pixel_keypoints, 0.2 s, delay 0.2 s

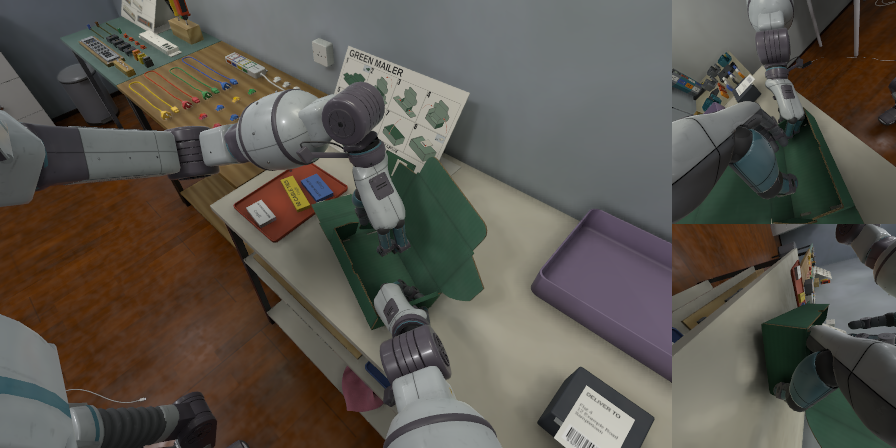R 173 173 804, 62 10 78, -60 -58 55, 2, tips 24 46 152, 30 72 153, 7 64 152. L 78 17 769, 2 46 89, -54 -74 40, 52, tips 21 -22 153, 30 -94 154, 6 -94 154. Base. Camera 778, -7 -65 -75

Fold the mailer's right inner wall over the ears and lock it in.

R546642511581629509574623504t497527489i500488496m501482489 L582530481556542484580589485t500500500i500500500m500500500 B500500500
